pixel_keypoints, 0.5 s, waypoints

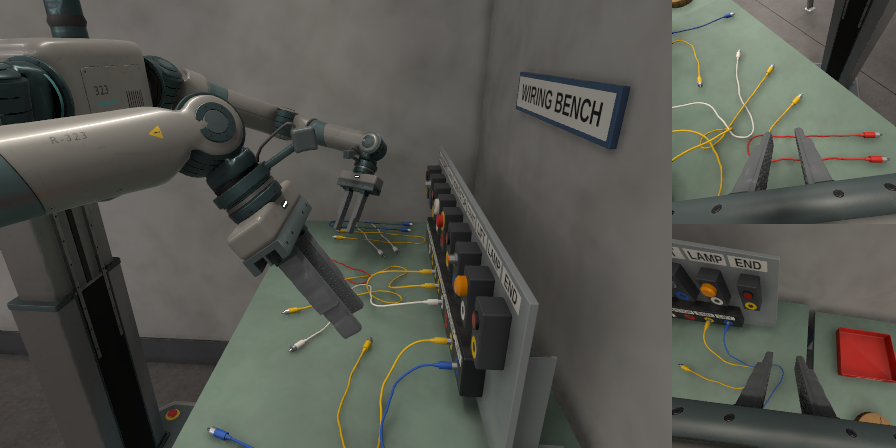R 15 107 486, 59 76 25, -11 39 -92, 34. L 24 11 1191, -33 94 -12, -79 -21 58, 34. Base. Camera 607, -3 -92 -38

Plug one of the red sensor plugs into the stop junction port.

R449519500 L510448518487493553492502540 B500500500
